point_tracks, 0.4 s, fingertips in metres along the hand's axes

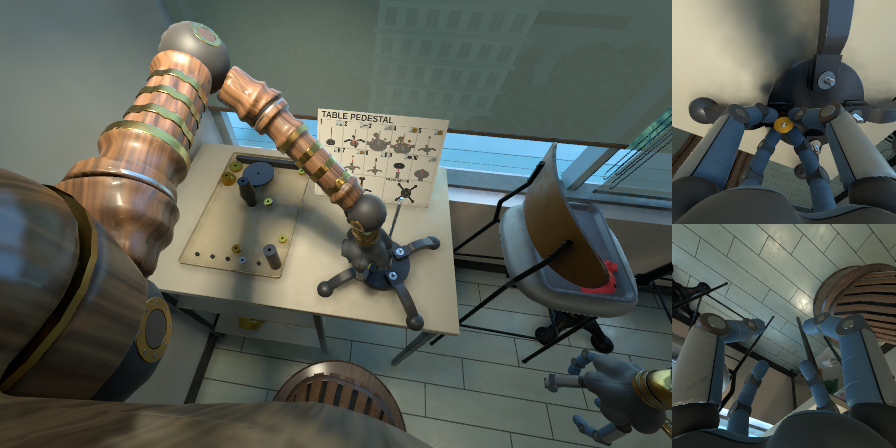R 558 394 659, 0 55 84, -95 -26 17, 80, tips 0 -50 179, 50 0 179, 0 50 179, -50 0 179. L 91 121 848, 9 51 86, 34 -82 45, 22, tips 0 22 178, 23 -2 179, -2 -19 179, -19 0 178. Base. Camera 1701, 0 -55 -84
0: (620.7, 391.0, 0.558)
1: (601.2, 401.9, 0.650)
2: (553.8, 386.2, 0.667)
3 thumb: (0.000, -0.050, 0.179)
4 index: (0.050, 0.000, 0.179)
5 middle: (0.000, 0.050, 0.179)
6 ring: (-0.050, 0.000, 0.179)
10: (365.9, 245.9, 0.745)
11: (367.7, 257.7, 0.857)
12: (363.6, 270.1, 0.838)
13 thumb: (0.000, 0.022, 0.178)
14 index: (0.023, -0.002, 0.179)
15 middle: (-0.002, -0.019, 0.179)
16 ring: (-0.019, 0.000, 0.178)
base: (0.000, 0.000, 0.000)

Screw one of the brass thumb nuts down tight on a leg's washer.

0: (620.6, 390.9, 0.558)
1: (601.1, 401.8, 0.650)
2: (553.8, 386.1, 0.667)
10: (365.8, 245.5, 0.745)
11: (367.6, 257.7, 0.856)
12: (363.8, 269.2, 0.839)
13 thumb: (0.000, 0.023, 0.178)
14 index: (0.024, -0.002, 0.179)
15 middle: (-0.002, -0.020, 0.178)
16 ring: (-0.019, 0.000, 0.177)
